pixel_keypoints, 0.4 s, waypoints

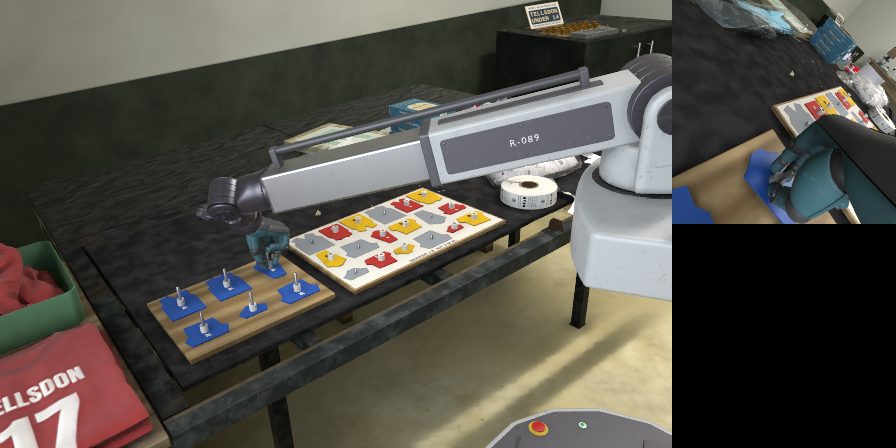R -151 83 1285, 8 90 44, 51 -41 75, 7, tips 15 36 122, 24 58 122, 6 58 123, -9 29 71, -17 31 62. Base. Camera 662, -8 -89 -44

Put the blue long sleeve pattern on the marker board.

R422455485426532487432526483t500506498i500497499m500497499r500500496l501500500 B500500500
